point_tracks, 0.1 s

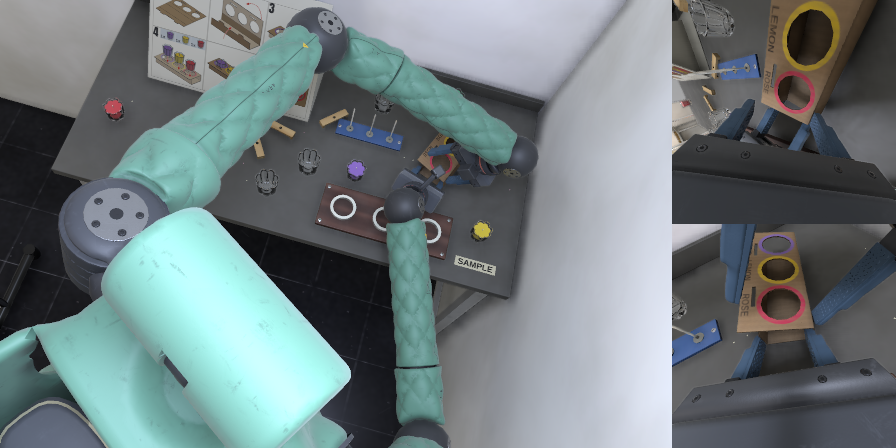R 229 -114 1511, 38 -38 84, 83 54 -14, 55. L 257 -139 1470, -63 2 78, 56 71 43, 79. Base. Camera 1349, 10 -36 -93
0: (414.2, 193.0, 1.410)
1: (414.6, 168.7, 1.516)
2: (440.5, 184.8, 1.506)
10: (482.4, 160.2, 1.377)
11: (451.5, 180.4, 1.491)
12: (431.8, 149.5, 1.449)
base: (0.000, 0.000, 0.000)

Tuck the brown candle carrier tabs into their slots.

0: (415.6, 194.8, 1.417)
1: (417.1, 171.9, 1.523)
2: (439.1, 186.1, 1.515)
10: (483.1, 161.8, 1.380)
11: (451.1, 180.3, 1.493)
12: (433.7, 152.9, 1.455)
